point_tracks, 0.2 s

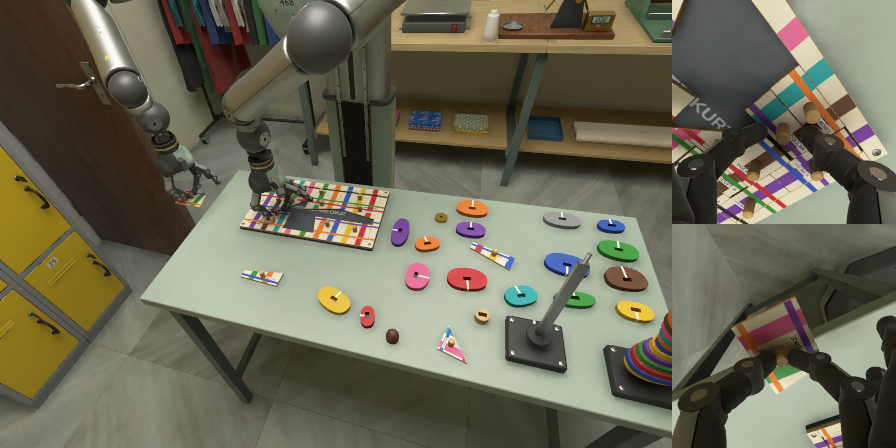R -414 -90 1030, 10 70 71, 64 -59 49, 7, tips 0 -15 144, 23 79 145, 0 10 146, -23 78 145. L -165 -39 994, 10 70 71, -87 41 -28, 27, tips 0 23 145, 23 -97 134, 0 -21 147, -23 -99 132. Base. Camera 1478, -10 -70 -71
0: (171.3, 156.2, 0.945)
1: (185.0, 193.7, 1.024)
2: (192.9, 188.6, 1.037)
3: (0.000, -0.015, 0.144)
4: (0.023, 0.079, 0.145)
5: (0.000, 0.010, 0.146)
6: (-0.023, 0.078, 0.145)
10: (264.3, 173.7, 0.909)
11: (266.8, 212.0, 0.987)
12: (282.3, 205.3, 1.001)
13: (0.000, 0.023, 0.145)
14: (0.023, -0.097, 0.134)
15: (0.000, -0.021, 0.147)
16: (-0.023, -0.099, 0.132)
base: (0.000, 0.000, 0.000)

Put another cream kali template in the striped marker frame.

0: (176.2, 156.7, 0.941)
1: (190.6, 193.7, 1.021)
2: (196.5, 189.8, 1.031)
3: (0.000, -0.008, 0.141)
5: (0.000, -0.003, 0.141)
10: (265.4, 168.5, 0.894)
11: (267.9, 208.0, 0.972)
12: (283.6, 200.8, 0.987)
13: (0.000, 0.022, 0.145)
14: (0.023, -0.102, 0.130)
15: (0.000, -0.022, 0.147)
16: (-0.023, -0.102, 0.130)
